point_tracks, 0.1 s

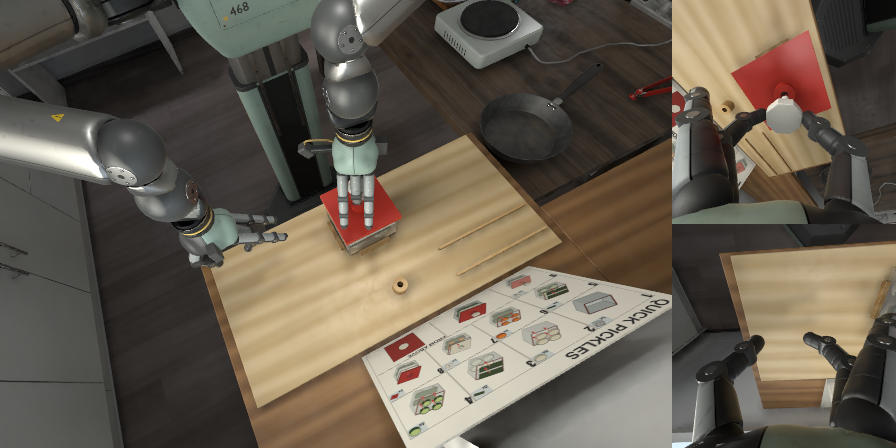R -203 58 663, 10 43 90, 88 -46 12, 45, tips 0 -32 144, 23 100 132, 0 30 146, -23 103 129. L 44 -78 670, 10 45 88, 7 -89 45, 37, tips 0 28 145, 23 -87 141, 0 -26 146, -23 -88 141. Base. Camera 761, -10 -43 -90
0: (204.0, 227.4, 0.555)
1: (216.2, 260.5, 0.659)
2: (246.6, 245.0, 0.667)
3: (0.000, -0.032, 0.144)
4: (0.023, 0.100, 0.132)
5: (0.000, 0.030, 0.146)
6: (-0.023, 0.103, 0.129)
10: (354.0, 143.4, 0.564)
11: (357.7, 171.7, 0.683)
12: (356.6, 195.9, 0.657)
13: (0.000, 0.028, 0.145)
14: (0.023, -0.087, 0.141)
15: (0.000, -0.026, 0.146)
16: (-0.023, -0.088, 0.141)
base: (0.000, 0.000, 0.000)

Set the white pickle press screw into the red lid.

0: (203.9, 227.2, 0.555)
1: (216.1, 260.5, 0.659)
2: (246.6, 244.9, 0.667)
3: (0.000, -0.033, 0.144)
4: (0.023, 0.103, 0.128)
5: (0.000, 0.031, 0.146)
6: (-0.023, 0.102, 0.129)
10: (353.7, 144.0, 0.564)
11: (356.9, 175.7, 0.680)
12: (356.0, 193.6, 0.660)
13: (0.000, 0.016, 0.141)
14: (0.023, -0.088, 0.141)
15: (0.000, -0.006, 0.140)
16: (-0.023, -0.089, 0.140)
